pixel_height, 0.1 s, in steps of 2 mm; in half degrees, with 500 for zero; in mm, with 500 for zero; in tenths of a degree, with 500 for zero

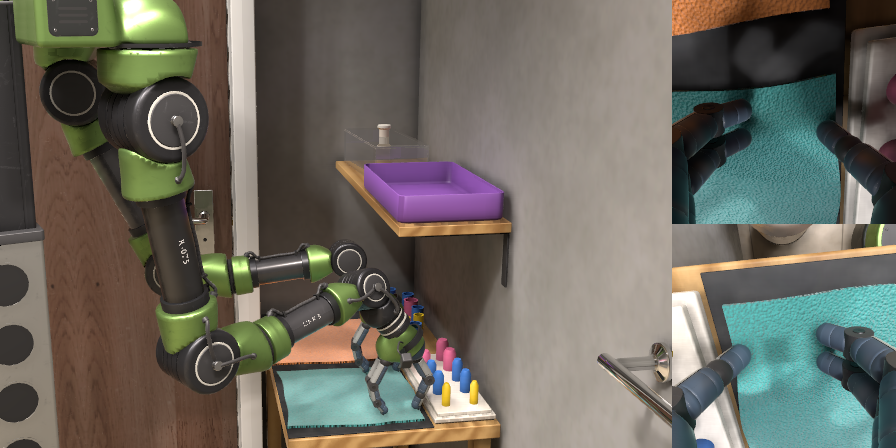R 119 713 1488, 0 100 0, -99 0 -16, 47, tips 0 -33 146, 12 31 147, -12 31 147. L 94 712 1668, 0 100 0, 100 0 -5, 46, tips 0 33 146, 12 -31 146, -12 -31 146. Base. Camera 1480, 0 24 97, 100 0 0

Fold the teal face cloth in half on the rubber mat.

R398405381500500500499t500499500i500500499m500500499 L380365381500500500501t500500500i500500500m500500500 B500500500
